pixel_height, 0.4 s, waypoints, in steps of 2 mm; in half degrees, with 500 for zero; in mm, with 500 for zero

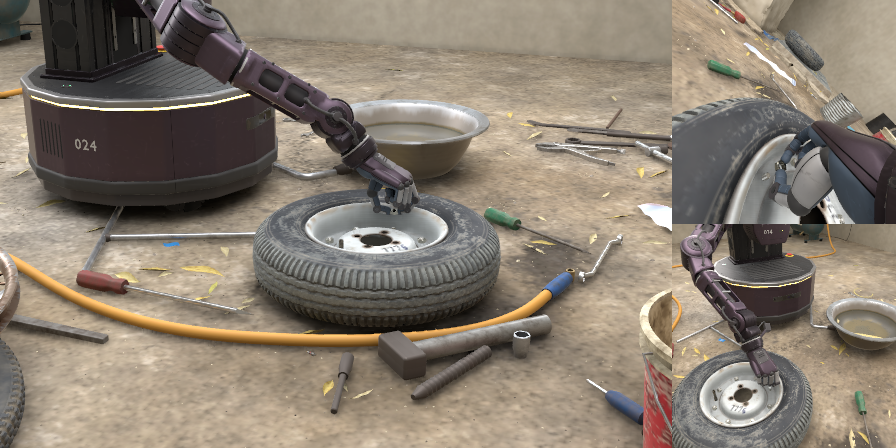R 99 598 1598, 6 100 -1, 98 -6 -17, 4, tips 14 27 90, 16 49 91, 6 38 54, -8 35 49, -18 35 44. Camera 688, 0 36 93, 100 0 0

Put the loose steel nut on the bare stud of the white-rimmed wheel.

R393225035500515500497t501503499i500497498m500500500r500500500l501498501
